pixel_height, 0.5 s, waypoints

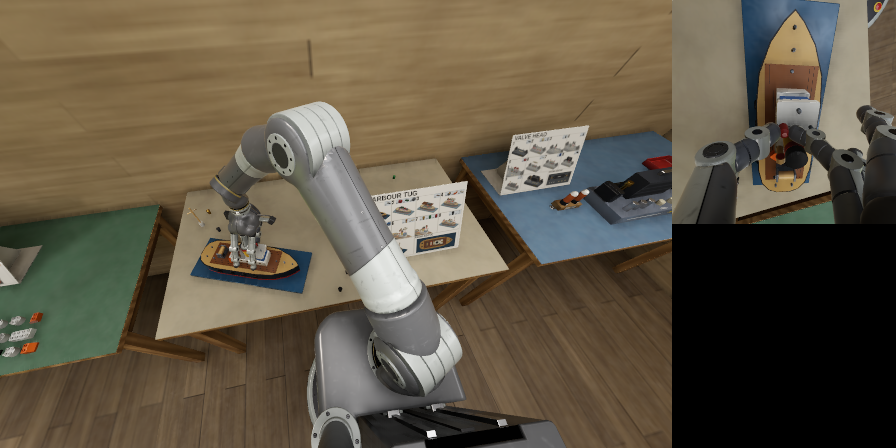R -299 753 446, -2 100 -8, -16 -8 -98, 8, tips 0 -16 175, 30 95 177, 0 15 178, -30 95 176. Base. Camera 926, 0 82 57, 100 0 0

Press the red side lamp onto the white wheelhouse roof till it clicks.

R253240176500500500509t500496500i500500500m500505500r500500500 B500500500
